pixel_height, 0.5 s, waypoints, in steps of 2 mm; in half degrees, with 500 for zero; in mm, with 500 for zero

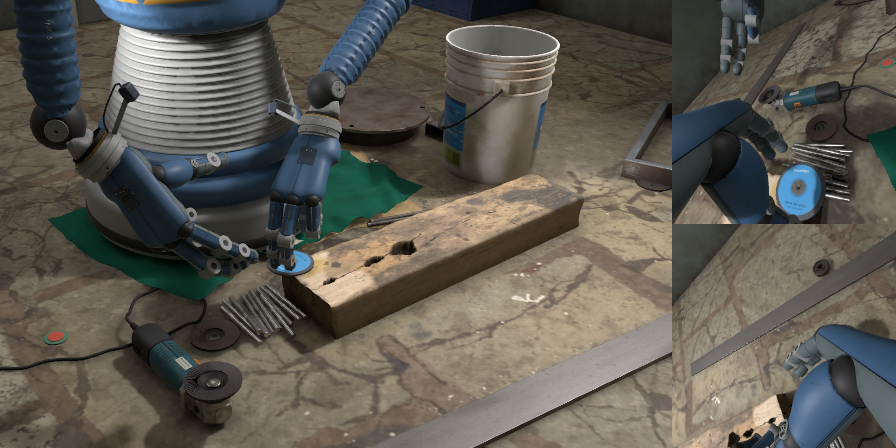R -174 641 1189, 68 37 64, 27 68 -68, 154, tips 27 -18 196, 42 167 198, 11 168 199, -18 64 107. L -75 827 1402, 0 100 1, 26 -1 96, 125, tips 27 1 198, 41 -149 200, 11 -150 200, -18 -65 107. Camera 976, 1 49 87, 100 -1 0

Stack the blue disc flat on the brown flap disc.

R229208168500500500499t501500500i500501500m500500500r500500500 L289251061500498500488t500496500i500507500m500509500r500500499
